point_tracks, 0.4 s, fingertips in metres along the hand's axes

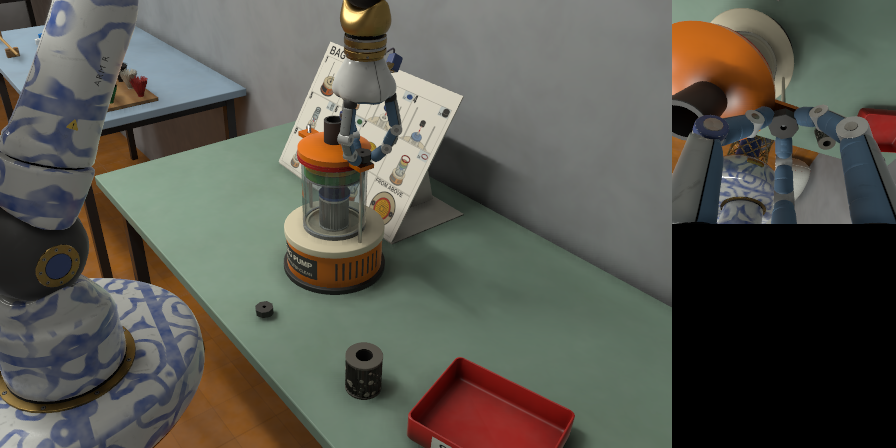R 41 -110 953, 0 85 53, 46 47 -75, 23, tips 0 -19 146, 17 10 146, -17 10 146. Base. Camera 665, 0 -85 -53
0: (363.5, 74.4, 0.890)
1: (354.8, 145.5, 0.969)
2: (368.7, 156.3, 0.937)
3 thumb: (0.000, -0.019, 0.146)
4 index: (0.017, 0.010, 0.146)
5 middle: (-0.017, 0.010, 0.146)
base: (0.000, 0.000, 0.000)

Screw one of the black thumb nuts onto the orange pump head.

0: (363.4, 74.2, 0.889)
1: (366.0, 147.0, 0.964)
2: (357.8, 154.2, 0.943)
3 thumb: (0.000, -0.009, 0.141)
4 index: (0.004, 0.003, 0.140)
5 middle: (-0.006, 0.001, 0.139)
